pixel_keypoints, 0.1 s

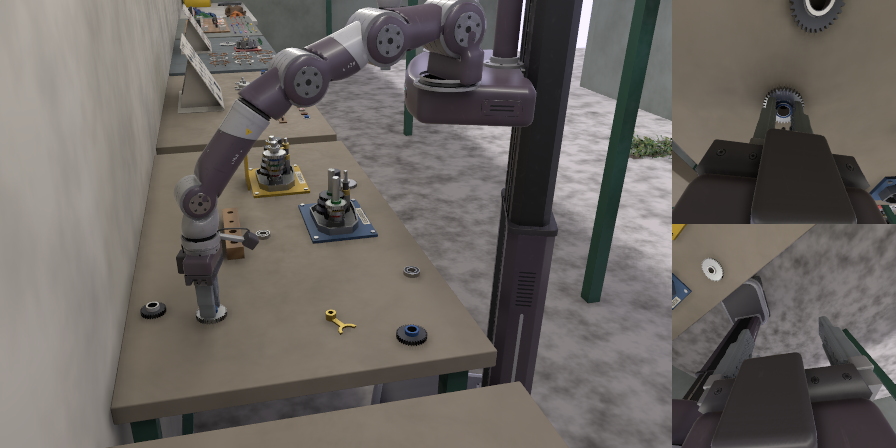R 152 -478 1803, 1 91 42, 18 -42 89, 94. L -238 155 1148, 2 90 43, 4 -43 90, 24. Base. Camera 648, -1 -90 -43

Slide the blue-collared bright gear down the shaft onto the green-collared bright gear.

R551195500548264500552253500 L367534499375613490373622509
